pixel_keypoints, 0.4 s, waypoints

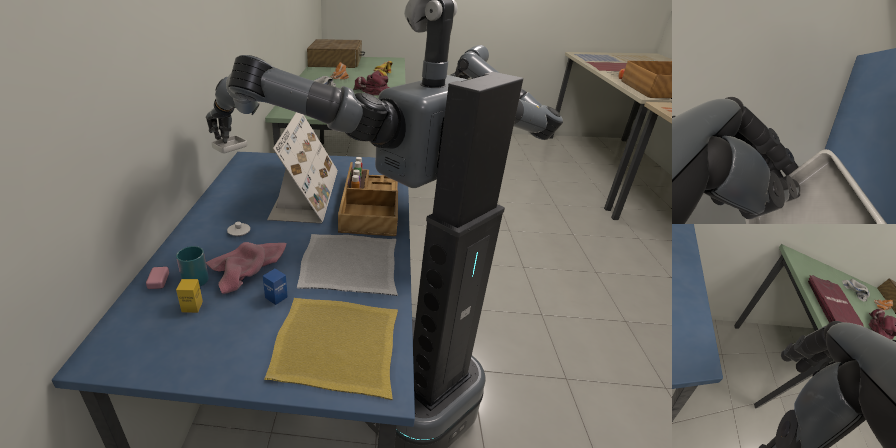R 431 -477 1780, 1 85 52, -63 -40 66, 96, tips 17 -13 122, 29 106 123, 6 107 125, -18 107 121. L -395 -301 1572, -3 84 55, 66 43 -62, 0, tips 17 -39 123, 24 -54 125, 6 -53 124, -14 -43 56. Base. Camera 789, -1 -85 -52

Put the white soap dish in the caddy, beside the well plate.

R610274500 L404276484408330483406328485t504474488i499515493m500511493r500500500 B500500500
